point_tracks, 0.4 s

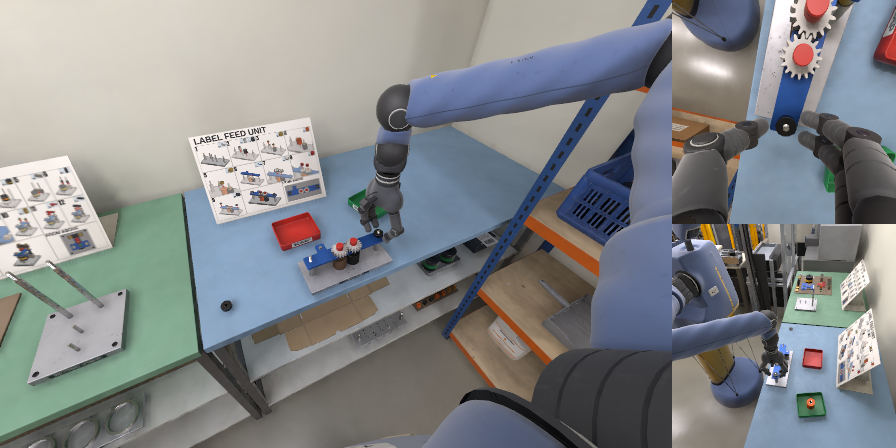R 129 19 797, 0 72 69, -59 -56 58, 40, tips 0 -32 177, 15 31 178, -15 31 178. Base. Camera 674, 0 -72 -70
0: (383.2, 197.6, 0.714)
1: (385.5, 235.3, 0.780)
2: (371.6, 223.7, 0.815)
3: (0.000, -0.032, 0.177)
4: (0.015, 0.031, 0.178)
5: (-0.015, 0.031, 0.178)
base: (0.000, 0.000, 0.000)

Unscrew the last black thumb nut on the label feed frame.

0: (383.5, 197.6, 0.714)
1: (384.0, 233.9, 0.784)
2: (373.3, 225.0, 0.811)
3: (0.000, -0.028, 0.176)
4: (0.015, 0.028, 0.177)
5: (-0.015, 0.028, 0.177)
